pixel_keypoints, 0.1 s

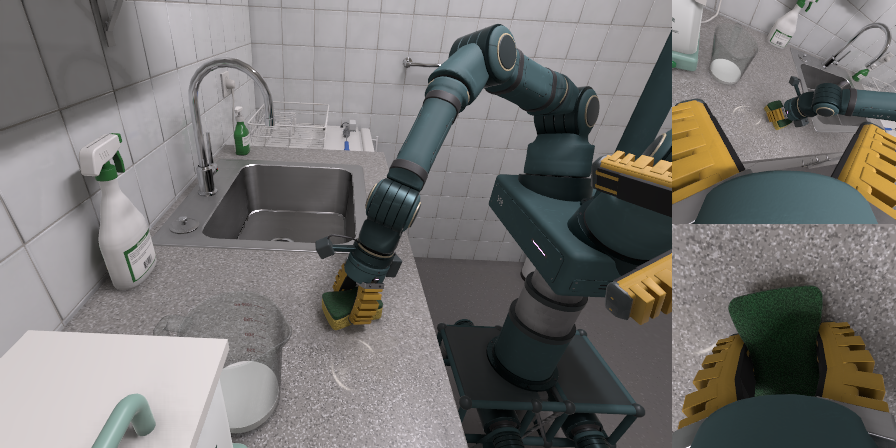R 26 140 626, -32 86 39, -37 -49 79, 48. L 217 4 292, -84 4 53, 31 -78 54, 87. Camera 1376, 4 -86 -52

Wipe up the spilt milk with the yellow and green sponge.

R538497534521597538508565529 L914496501756434504768594496
